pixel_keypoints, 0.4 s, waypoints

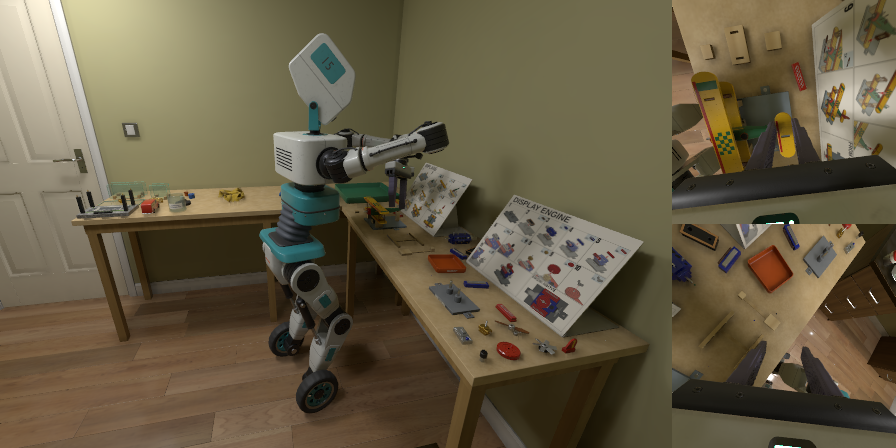R 248 -76 1241, -6 100 -6, -68 -8 -72, 64. L 311 -126 1551, -2 93 37, 98 -6 21, 29. Base. Camera 563, 2 -93 -36

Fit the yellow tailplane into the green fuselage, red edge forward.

R561427500 L562429501563463500557464502
